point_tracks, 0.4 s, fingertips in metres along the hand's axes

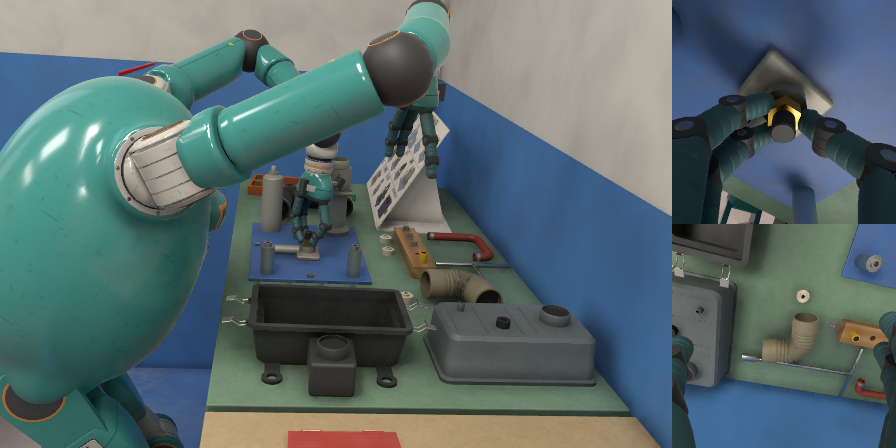R 133 -114 1234, -7 94 32, -34 -33 88, 126, tips 0 -75 146, 12 74 147, -12 74 147. L -60 28 1532, -15 94 30, 67 32 -67, 13, tips 0 17 145, 12 -15 147, -12 -10 146. Base. Camera 572, 7 -94 -32
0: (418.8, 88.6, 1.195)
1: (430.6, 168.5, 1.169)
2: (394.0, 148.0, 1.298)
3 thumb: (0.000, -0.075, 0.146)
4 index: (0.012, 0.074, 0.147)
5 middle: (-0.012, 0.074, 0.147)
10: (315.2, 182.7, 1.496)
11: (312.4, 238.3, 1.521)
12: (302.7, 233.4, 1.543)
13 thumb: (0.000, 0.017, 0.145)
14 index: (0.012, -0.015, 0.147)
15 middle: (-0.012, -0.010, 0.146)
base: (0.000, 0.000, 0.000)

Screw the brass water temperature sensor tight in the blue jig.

0: (419.2, 88.9, 1.195)
1: (430.9, 168.9, 1.169)
2: (394.3, 148.3, 1.298)
10: (315.6, 182.9, 1.496)
11: (307.3, 237.5, 1.522)
12: (309.3, 234.9, 1.540)
13 thumb: (0.000, 0.003, 0.139)
14 index: (0.012, 0.002, 0.140)
15 middle: (-0.012, 0.000, 0.142)
